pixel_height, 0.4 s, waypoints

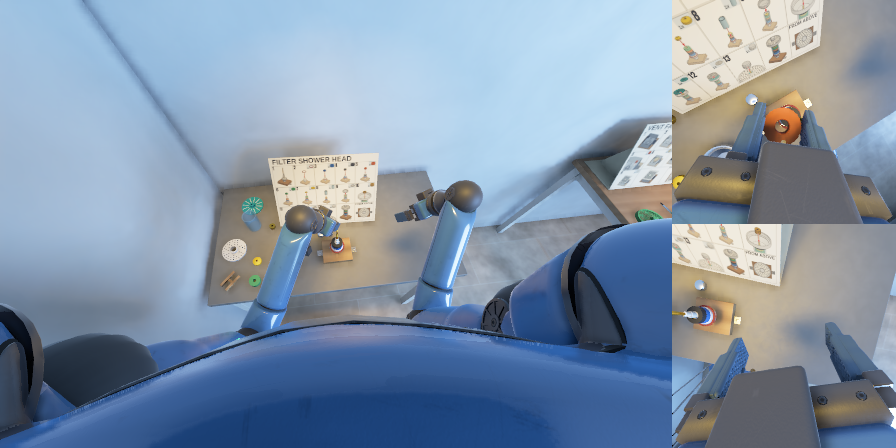R 245 630 395, -20 90 39, 89 0 45, 94. L -20 673 377, 29 85 45, 84 1 -55, 43. Base. Camera 905, 0 88 48, 100 0 0

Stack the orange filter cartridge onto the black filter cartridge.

R411210274 L337223230500501500491 B500500500
